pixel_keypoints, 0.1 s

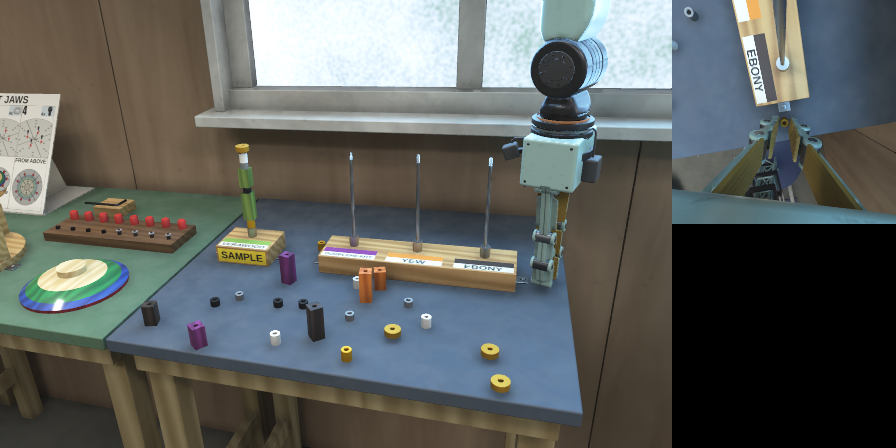R 357 76 977, 5 91 41, 57 -36 74, 21. Base. Camera 515, -5 -91 -41

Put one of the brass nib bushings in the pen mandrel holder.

R714468500704571504709560496 B500500500
